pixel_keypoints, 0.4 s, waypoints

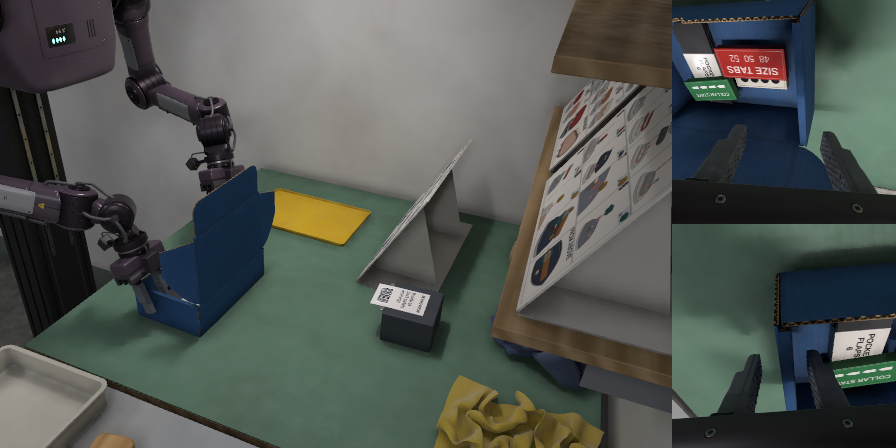R -379 165 1206, 27 90 35, 42 -44 79, 40. L -251 -15 1355, 18 98 10, 56 -18 81, 67. Base. Camera 823, 4 -86 -50

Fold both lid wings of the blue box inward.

R301544504320622516326614491 L404393537422462506414464542 B500499500
